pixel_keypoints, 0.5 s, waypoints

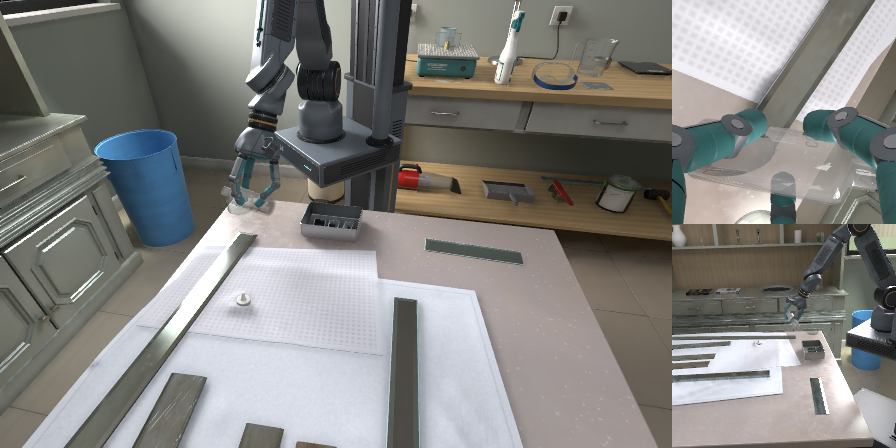R -188 -55 779, -22 95 21, -97 -22 0, 40, tips 0 -21 147, 18 12 147, -37 21 152. Camera 546, 0 -81 -59

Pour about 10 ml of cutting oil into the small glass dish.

R430363595426436628410424636t500501500i498502500m509495499
